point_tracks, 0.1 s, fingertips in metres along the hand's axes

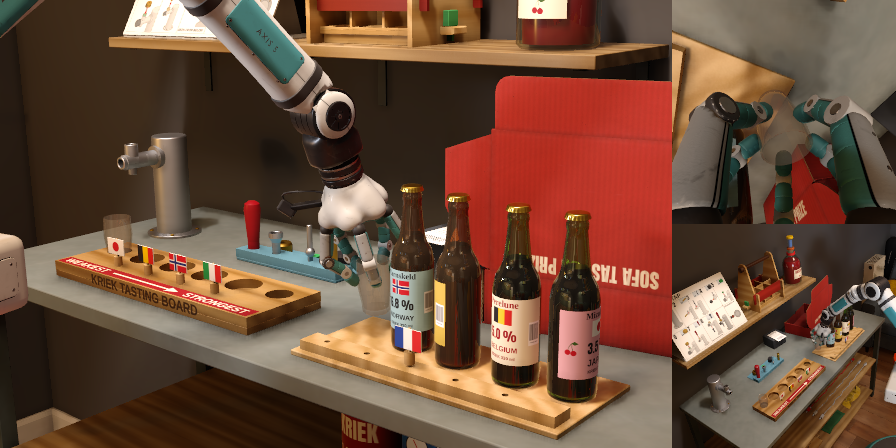R 53 64 1451, 28 85 44, 88 -41 23, 45, tips 0 -31 146, 27 -9 146, 18 24 146, -18 25 146, -29 -10 146. Camera 510, -2 -97 -24
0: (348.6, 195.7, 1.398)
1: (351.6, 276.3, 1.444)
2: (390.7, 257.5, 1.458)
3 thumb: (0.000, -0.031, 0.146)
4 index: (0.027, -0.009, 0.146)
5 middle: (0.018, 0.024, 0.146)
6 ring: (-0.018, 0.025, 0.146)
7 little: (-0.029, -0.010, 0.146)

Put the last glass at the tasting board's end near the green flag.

0: (326.6, 179.0, 1.413)
1: (334.0, 257.2, 1.461)
2: (364.1, 243.4, 1.472)
3 thumb: (0.000, -0.018, 0.141)
4 index: (0.010, -0.003, 0.138)
5 middle: (0.007, 0.010, 0.137)
6 ring: (-0.007, 0.010, 0.137)
7 little: (-0.012, -0.004, 0.137)
